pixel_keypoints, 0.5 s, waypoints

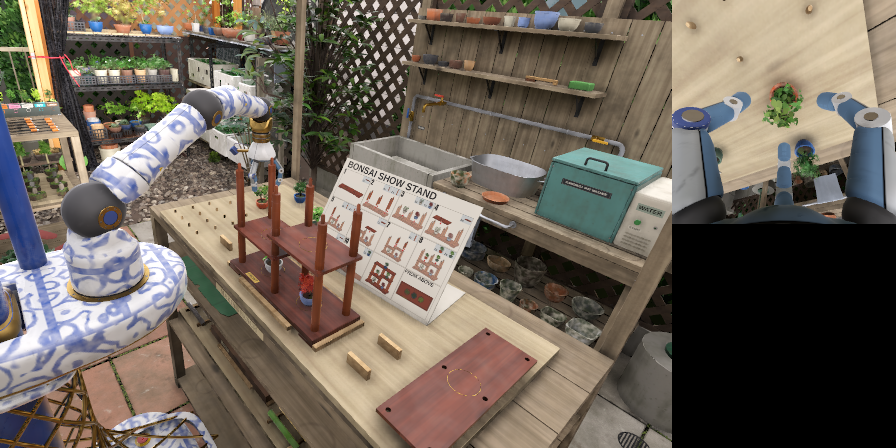R -256 -142 1383, -7 89 46, 34 -41 85, 83, tips 0 -50 146, 43 25 146, -43 25 146. Base. Camera 640, 8 -89 -46

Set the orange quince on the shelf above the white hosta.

R425413521420468528431456512t500514500i488493500m512493500 B500500500
